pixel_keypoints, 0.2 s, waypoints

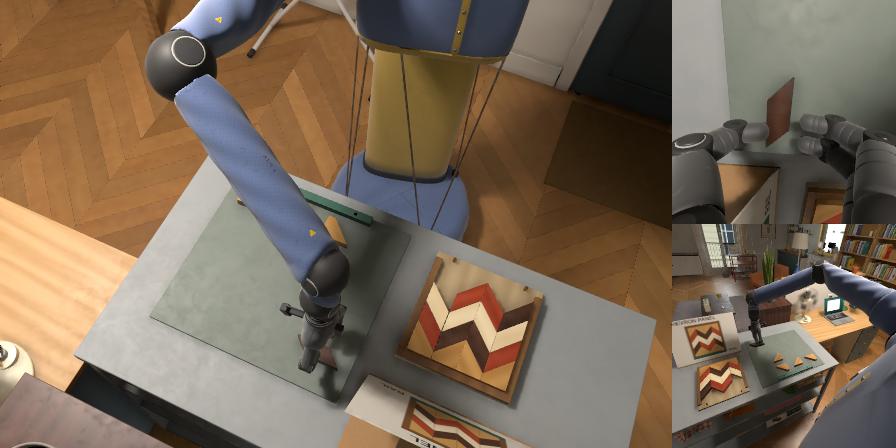R -34 264 1396, -2 49 87, 40 -80 45, 35, tips 0 -29 159, 15 28 160, -15 28 161. Camera 1411, 2 -48 -88

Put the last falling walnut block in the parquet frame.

R480653503475699501486664503t500500500i500501501m500500500
